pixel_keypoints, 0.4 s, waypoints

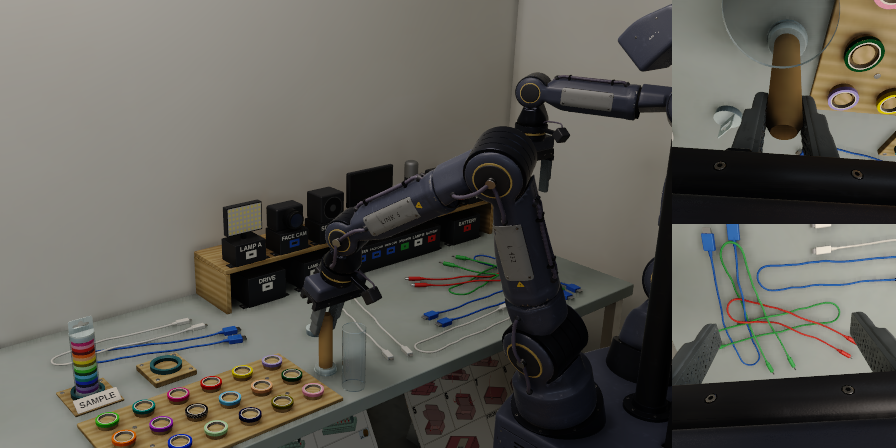R 419 -72 1823, 0 94 33, -79 20 -58, 110. L -24 189 1553, -22 79 57, -79 20 -58, 26. Base. Camera 1593, 0 -94 -34

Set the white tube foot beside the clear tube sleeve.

R692370500 L499577500472657495500642504 B500500500
